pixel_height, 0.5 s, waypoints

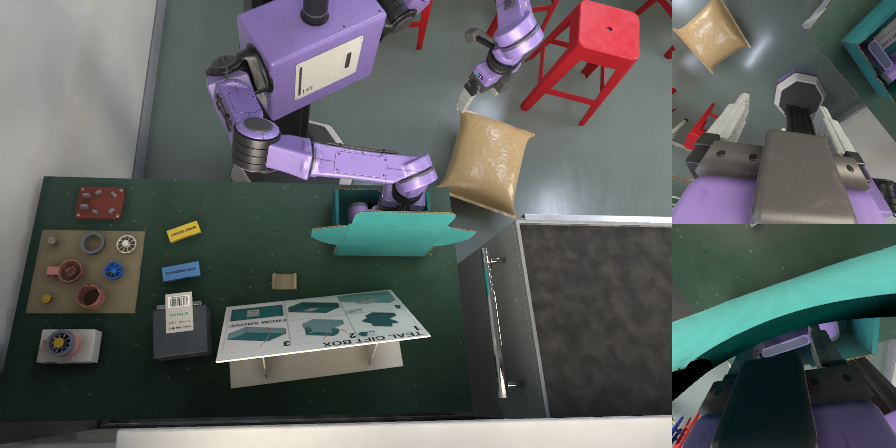R 259 1094 421, -2 99 -13, -100 0 10, 66. L 443 933 683, 0 100 0, -84 0 -54, 94. Base. Camera 1214, 10 93 34, 99 -11 0

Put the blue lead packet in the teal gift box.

R305211126498555501492 L477096281500500500500
